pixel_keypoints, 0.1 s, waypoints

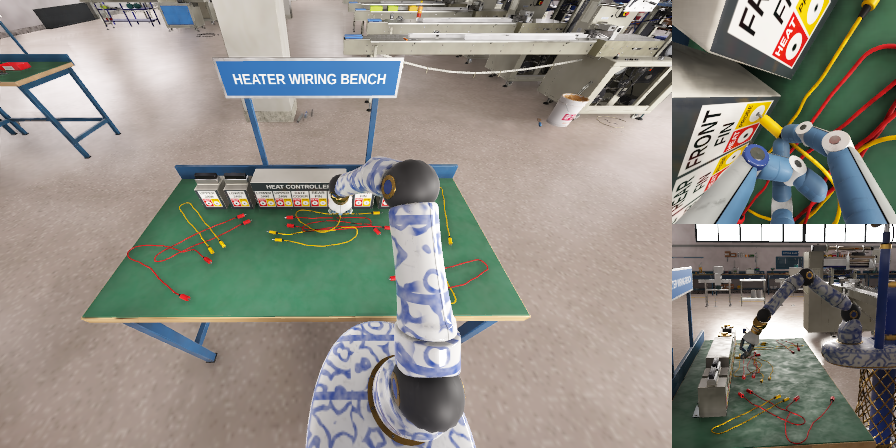R 18 -62 941, 2 22 98, 1 98 -22, 13, tips 0 28 99, 8 1 143, -8 1 143. Base. Head 0 49. Camera 711, 0 -66 -75

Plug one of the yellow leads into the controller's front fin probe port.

R503460508503471505503477508t500500500i489498493m511498494 B500500500 E503501
